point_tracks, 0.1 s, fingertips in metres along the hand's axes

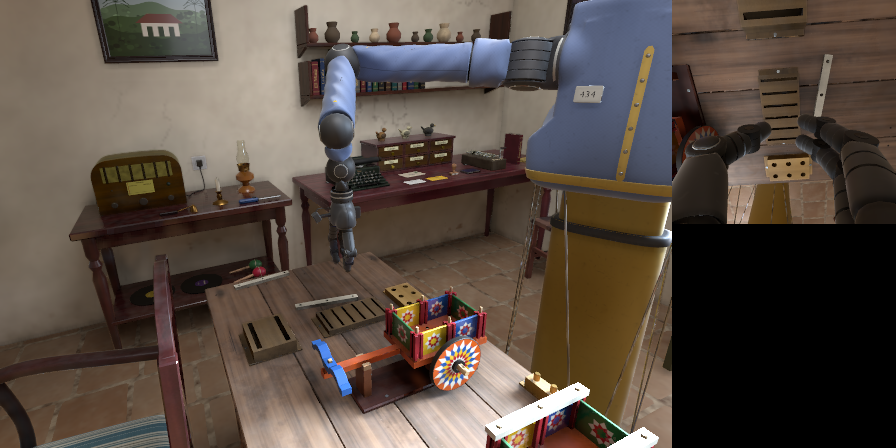R 23 102 1120, 4 94 35, -28 -33 90, 33, tips 0 -28 176, 15 27 178, -15 27 178. Base. Camera 676, -4 -94 -34
0: (341.6, 219.2, 1.078)
1: (345.9, 263.0, 1.096)
2: (340.3, 255.3, 1.144)
3 thumb: (0.000, -0.028, 0.176)
4 index: (0.015, 0.027, 0.178)
5 middle: (-0.015, 0.027, 0.178)
base: (0.000, 0.000, 0.000)

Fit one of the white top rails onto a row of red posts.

0: (334.0, 226.4, 1.121)
1: (338.2, 268.4, 1.139)
2: (333.3, 260.7, 1.187)
3 thumb: (0.000, -0.029, 0.176)
